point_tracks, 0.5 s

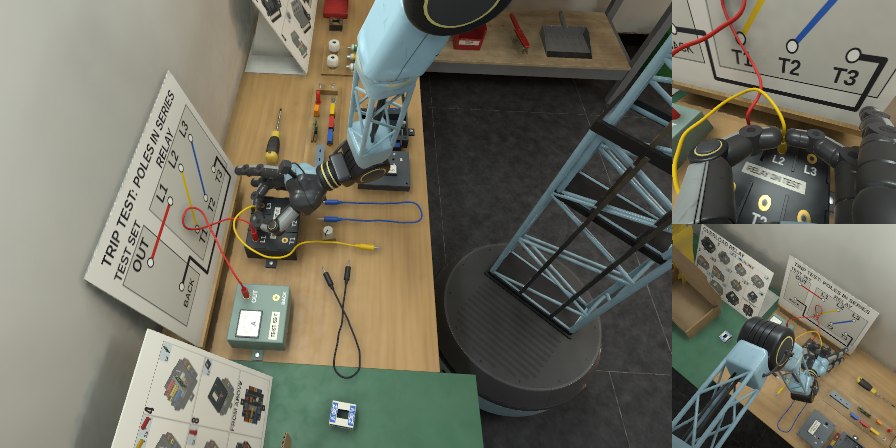R -182 -24 947, -88 40 27, -21 -82 53, 2, tips 0 -14 157, 30 105 172, 0 11 159, -30 107 171. Camera 872, 1 -53 -85
0: (299.2, 189.2, 0.915)
1: (253.3, 216.0, 0.941)
2: (252.2, 208.0, 0.953)
3: (0.000, -0.014, 0.157)
4: (0.030, 0.105, 0.172)
5: (0.000, 0.011, 0.159)
6: (-0.030, 0.107, 0.171)

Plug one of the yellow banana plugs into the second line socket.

0: (299.7, 191.4, 0.922)
1: (254.2, 217.7, 0.949)
2: (253.1, 210.4, 0.959)
3: (0.000, -0.012, 0.157)
4: (0.030, 0.101, 0.174)
5: (0.000, 0.007, 0.158)
6: (-0.030, 0.100, 0.174)
